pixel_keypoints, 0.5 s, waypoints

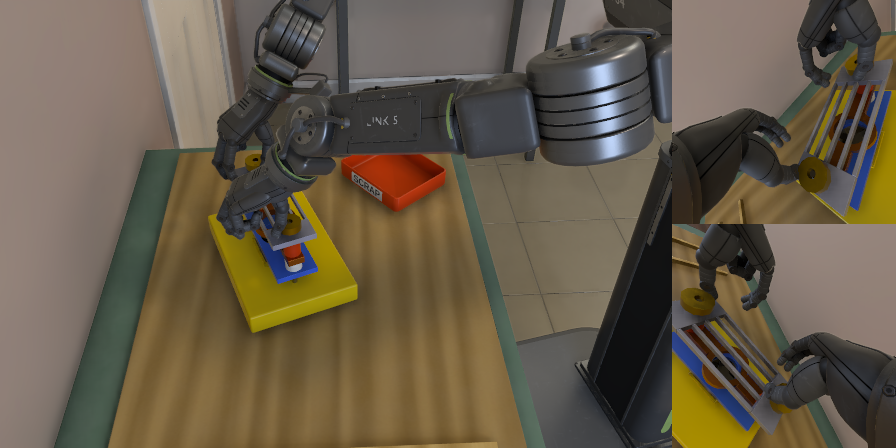R -126 -80 1002, 3 74 67, -84 38 -39, 30, tips 19 22 103, 20 65 105, 6 65 105, -8 34 55, -18 33 50. L -100 7 903, 3 74 67, 99 7 -12, 33, tips 13 -19 104, 20 -65 105, 5 -65 105, -8 -33 55, -18 -33 50. Base. Camera 757, -3 -75 -66

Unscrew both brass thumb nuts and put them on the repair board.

R392293530422390526382406529t493489501i500500500m500500500l500500500 L434375526464490520421480527t498509500i500499500m500500500r500500499l500500500 B500500499
